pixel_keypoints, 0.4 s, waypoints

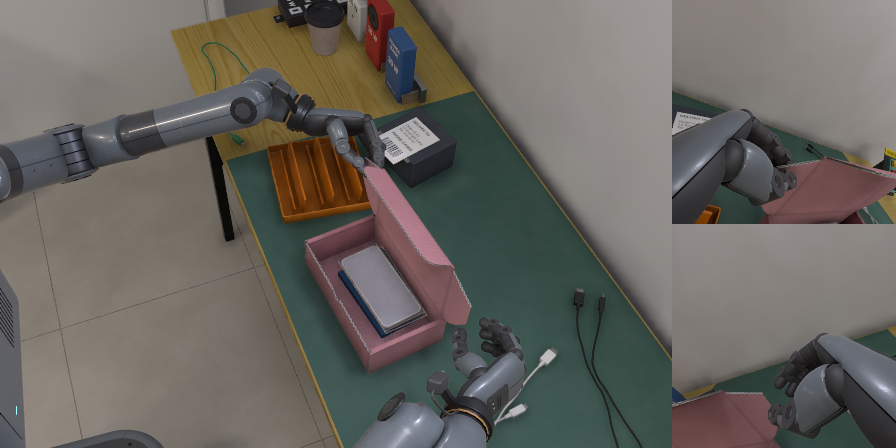R 191 151 1050, -20 -47 86, 97 -20 12, 18, tips 17 30 124, 25 65 125, 6 64 124, -14 64 121. L 56 -93 1252, 43 88 -20, -88 37 -29, 0, tips 17 -39 123, 24 -53 124, 6 -53 124, -13 -53 120. Base. Camera 1861, 0 -61 -79

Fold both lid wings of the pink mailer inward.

R683737518629659513658648516t500500500i500500500m500499500r500500500 L501322500528417500538411500t504474488i499513494m500509495r500503499 B500500500
